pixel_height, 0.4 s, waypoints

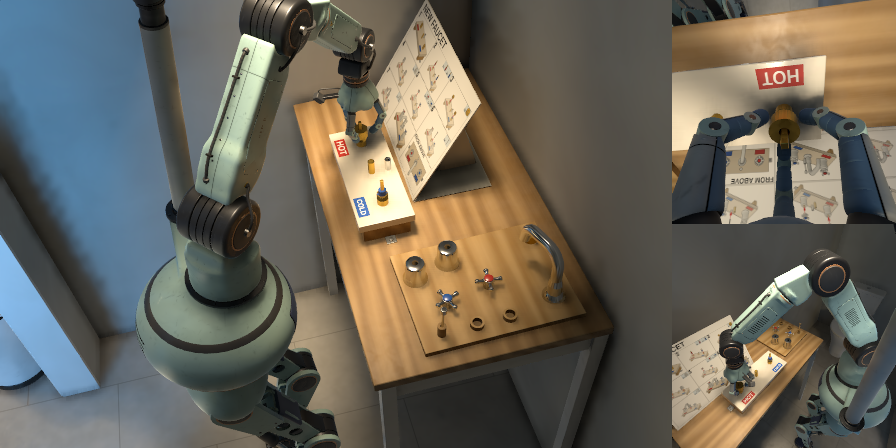R -49 1218 1365, 0 100 0, 40 0 92, 40, tips 0 -28 146, 25 14 147, -24 14 146. Base. Camera 1323, -7 75 66, 100 9 0

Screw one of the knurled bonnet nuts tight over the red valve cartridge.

R359129105500392500499t500500500i499499500m500500500 B500500500
